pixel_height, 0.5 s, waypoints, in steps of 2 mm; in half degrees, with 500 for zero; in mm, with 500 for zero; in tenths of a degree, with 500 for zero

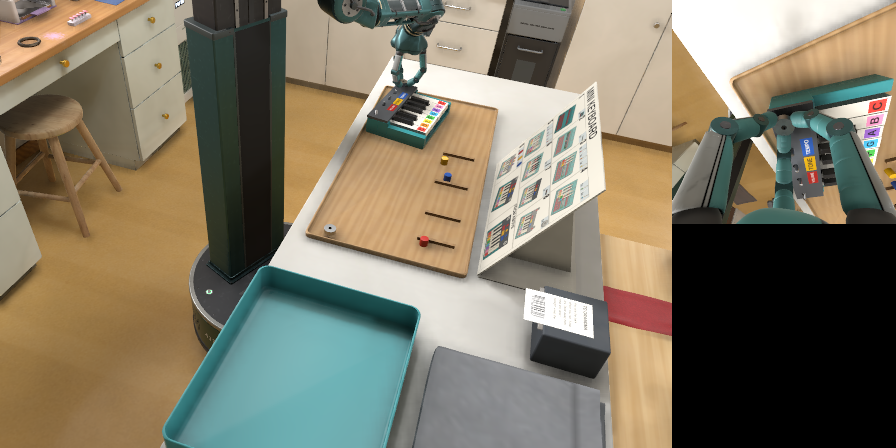R 241 722 1472, 0 100 -1, 35 -1 -94, 19, tips 0 -18 151, 16 9 151, -16 9 152. Base. Camera 1575, 5 65 76, 100 -7 0

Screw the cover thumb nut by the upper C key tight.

R402079428502559499486t500520489i474485482m526485482
